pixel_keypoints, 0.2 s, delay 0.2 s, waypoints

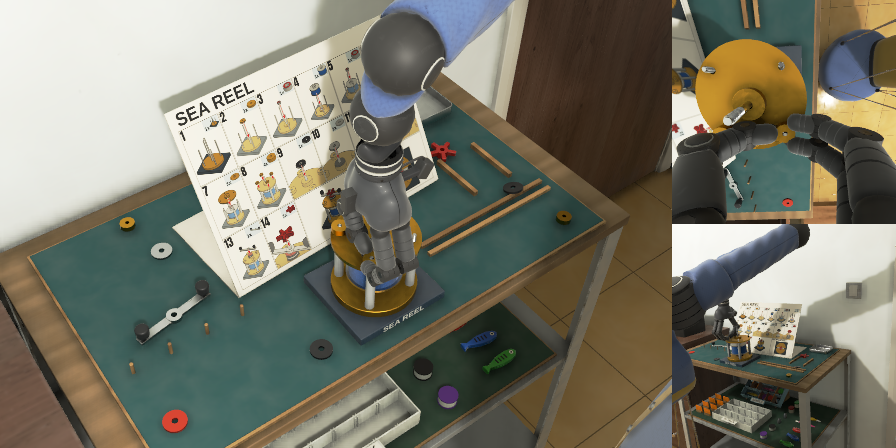R 50 51 1208, -2 69 72, 48 64 -60, 10, tips 0 -19 158, 15 13 160, -15 15 160. Base. Camera 1039, 1 -69 -72

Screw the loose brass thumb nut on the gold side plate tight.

R538462499521547495547560502t500495499i500505499m500504499 B500500500
